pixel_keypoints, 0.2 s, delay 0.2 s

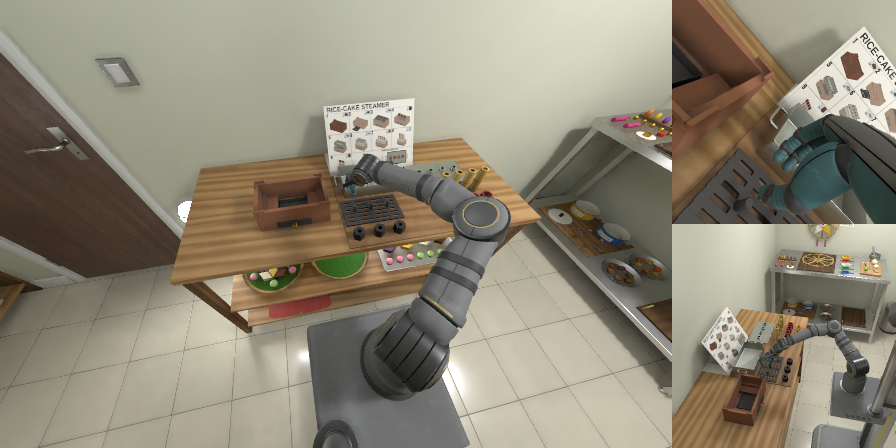R 56 -118 838, 0 62 78, -21 -77 61, 26, tips 12 20 105, 18 59 105, 3 59 105. Base. Camera 711, 0 -62 -79

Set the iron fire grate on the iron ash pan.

R540425560537469551533454557t500500500i500500500m500500501 B500500500
